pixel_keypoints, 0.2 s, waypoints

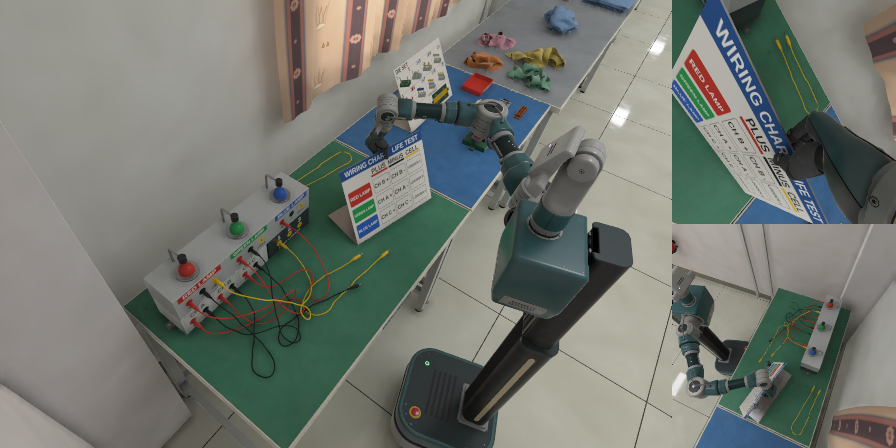R 174 -245 1552, 49 60 62, -76 -5 65, 0, tips 17 40 123, 21 53 126, 4 49 124, -12 46 120, -27 47 109. Base. Camera 1249, 5 -65 -76

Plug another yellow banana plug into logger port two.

R532362497549397500545398499t502534481i497474487m501494496r500499499l500500500
